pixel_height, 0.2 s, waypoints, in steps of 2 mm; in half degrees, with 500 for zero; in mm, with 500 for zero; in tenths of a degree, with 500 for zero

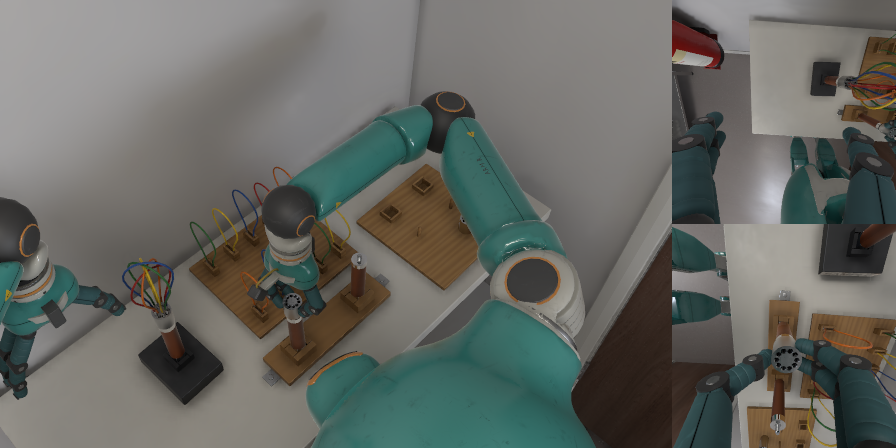R -67 981 586, -1 100 0, -79 -1 62, 21, tips 0 -19 145, 12 20 146, -12 19 146. L -338 803 421, -2 100 1, 70 1 72, 126, tips 0 75 145, 12 -74 147, -12 -74 147. Base. Camera 1155, 0 80 60, 100 0 0

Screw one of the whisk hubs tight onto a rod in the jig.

R293302087499554500486t500515494i500488497m500487496 L065343176 B500500500
